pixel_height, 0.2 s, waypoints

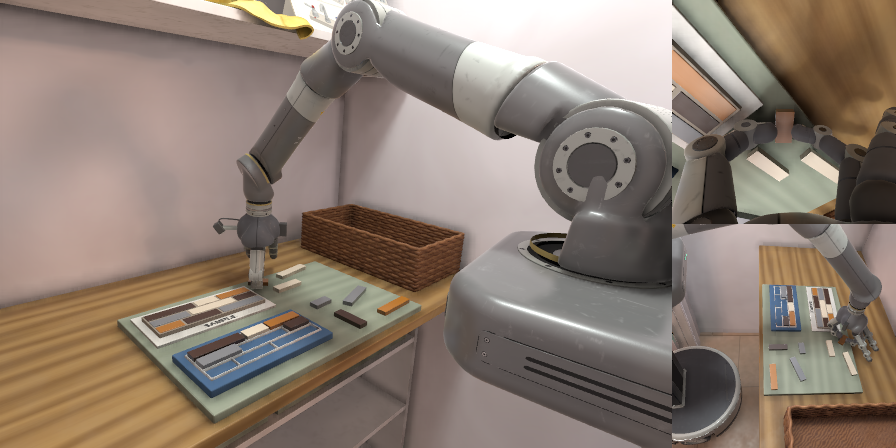R -165 415 949, -1 100 8, -9 -8 99, 16, tips 0 -20 158, 30 125 157, 0 19 160, -30 124 157. Base. Camera 441, 2 27 96, 100 -6 0

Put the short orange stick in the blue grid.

R257279027500500500499t500497500i500499500m500496500r500500500 B500500500
